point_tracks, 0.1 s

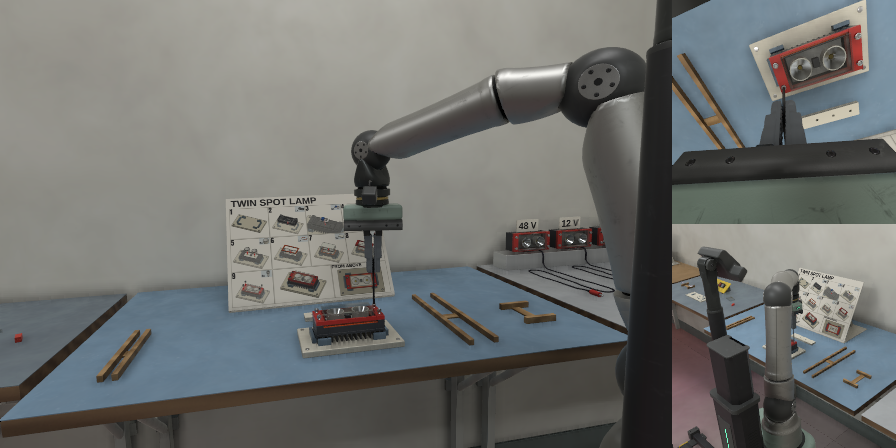R 73 82 755, 3 99 13, -100 2 6, 4. Base. Camera 318, -3 -99 -13
0: (371.3, 204.0, 0.740)
1: (378.2, 264.6, 0.754)
2: (366.2, 264.8, 0.755)
base: (0.000, 0.000, 0.000)

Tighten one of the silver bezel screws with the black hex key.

0: (370.7, 204.6, 0.740)
1: (376.3, 265.7, 0.750)
2: (367.0, 264.7, 0.760)
